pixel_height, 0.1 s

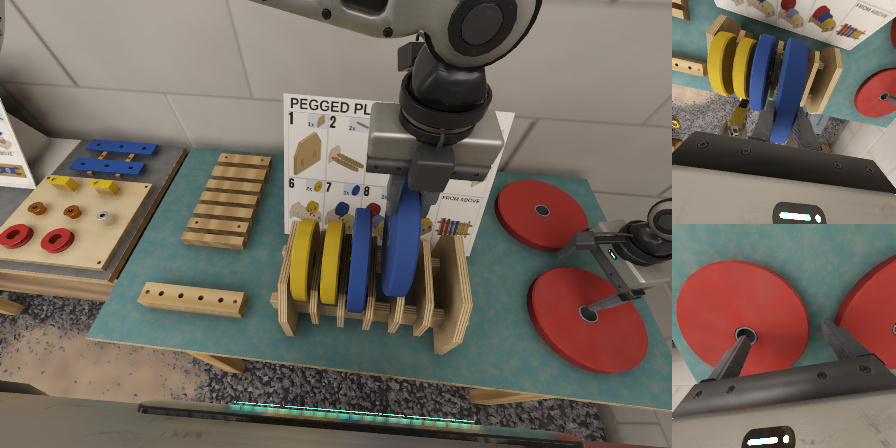R 473 532 231, -1 100 2, -13 -2 99, 99. L 86 282 217, 0 100 0, 99 0 -11, 26. Base. Head 4 56. Camera 588, 0 83 56, 100 0 0

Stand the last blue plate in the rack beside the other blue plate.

R579277057 L407202310500500500474 B500500500 E500499
